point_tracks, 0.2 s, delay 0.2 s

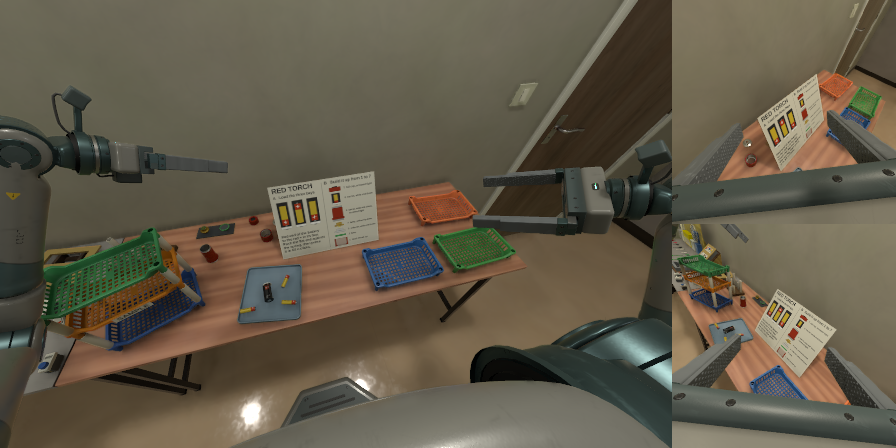R 317 -51 476, -76 -5 65, 51 -67 54, 128. L -306 -139 524, 56 -12 82, 82 21 -53, 128. Base. Camera 776, 0 -66 -75
0: (564.7, 197.9, 0.398)
1: (478.7, 222.1, 0.435)
2: (489.0, 179.3, 0.516)
10: (138.6, 157.8, 0.426)
11: (221.6, 166.3, 0.485)
12: (189.0, 161.6, 0.563)
base: (0.000, 0.000, 0.000)

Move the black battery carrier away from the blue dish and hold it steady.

0: (562.1, 196.9, 0.397)
1: (476.1, 221.4, 0.435)
2: (486.9, 178.6, 0.515)
10: (136.1, 158.5, 0.427)
11: (219.1, 166.7, 0.486)
12: (187.1, 162.1, 0.565)
base: (0.000, 0.002, 0.002)
